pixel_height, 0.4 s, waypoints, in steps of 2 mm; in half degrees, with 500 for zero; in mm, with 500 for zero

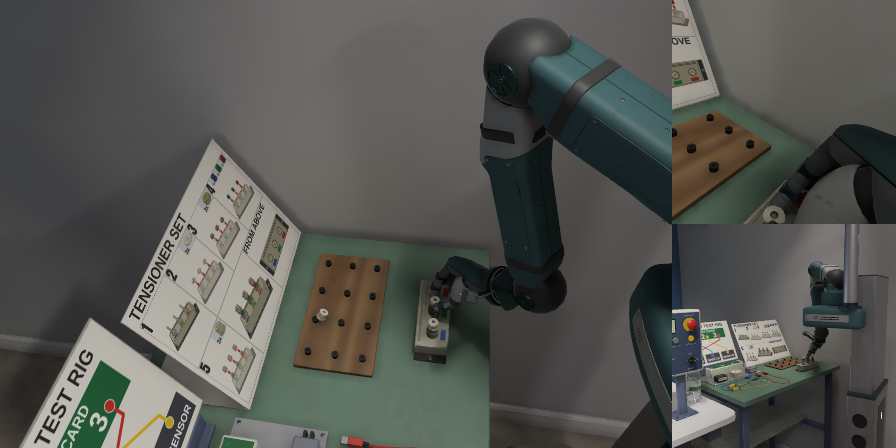R 131 886 591, -51 86 -6, -11 0 99, 5, tips 15 33 124, 16 59 125, 7 45 62. Camera 1824, -5 75 66, 100 6 0

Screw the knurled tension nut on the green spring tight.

R435297469500499499507t500495500i500504500m500500500
